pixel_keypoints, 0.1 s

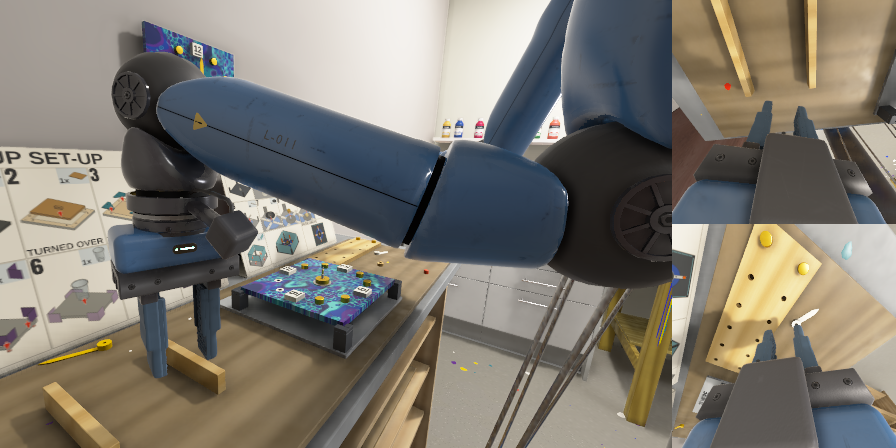R 101 15 927, -5 98 20, 98 1 22, 28. L -147 121 303, -5 98 21, 76 -10 64, 34. Base. Camera 1136, 5 -98 -21

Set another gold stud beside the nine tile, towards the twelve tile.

R538449554527506557543507551 L340504500 B500500500
